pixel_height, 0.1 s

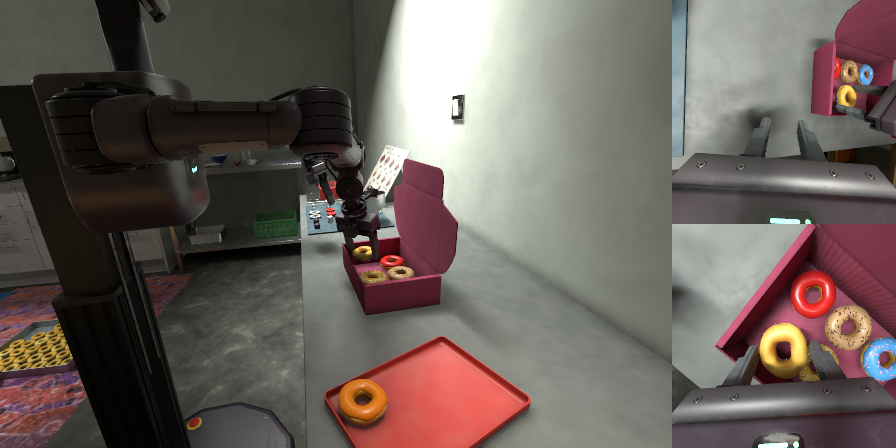R 55 358 828, 15 97 21, 81 0 -59, 67. L -32 263 1054, 35 87 -34, 10 -39 -91, 35. Base. Camera 431, -2 31 95, 100 6 0

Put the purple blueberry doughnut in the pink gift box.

R363258048500500500499 L330200168500500500500 B500500500
